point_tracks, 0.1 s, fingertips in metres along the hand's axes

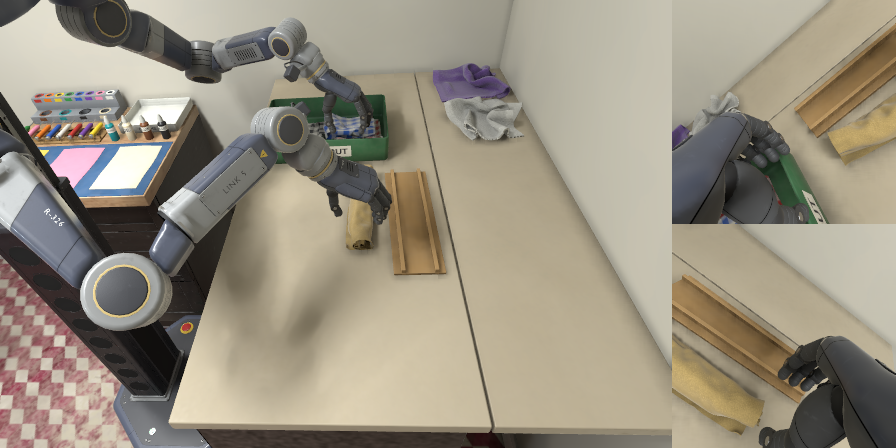R 39 -28 784, 5 64 77, 100 -8 -1, 54, tips 15 12 124, 21 81 126, 4 82 125, -12 82 122, -27 83 109. L 27 -231 999, 11 76 64, -98 -3 20, 54, tips 15 -12 124, 21 -82 126, 4 -82 125, -12 -82 122, -27 -84 109. Base. Camera 641, -7 -72 -70
0: (354.6, 160.2, 0.692)
1: (336.3, 209.7, 0.785)
2: (375.3, 206.7, 0.784)
3 thumb: (0.015, 0.012, 0.124)
4 index: (0.021, 0.081, 0.126)
5 middle: (0.004, 0.082, 0.125)
6 ring: (-0.012, 0.082, 0.122)
7 little: (-0.027, 0.083, 0.109)
10: (341.2, 77.7, 0.922)
11: (331.1, 127.1, 1.006)
12: (361.6, 126.4, 0.991)
13 thumb: (0.015, -0.012, 0.124)
14 index: (0.021, -0.082, 0.126)
15 middle: (0.004, -0.082, 0.125)
16 ring: (-0.012, -0.082, 0.122)
17 little: (-0.027, -0.084, 0.109)
base: (0.000, 0.000, 0.000)

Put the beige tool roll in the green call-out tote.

0: (355.6, 163.4, 0.699)
1: (337.3, 212.1, 0.792)
2: (376.1, 209.3, 0.791)
7 little: (-0.027, 0.084, 0.109)
10: (345.0, 83.2, 0.916)
11: (334.2, 132.3, 1.001)
12: (364.8, 132.1, 0.986)
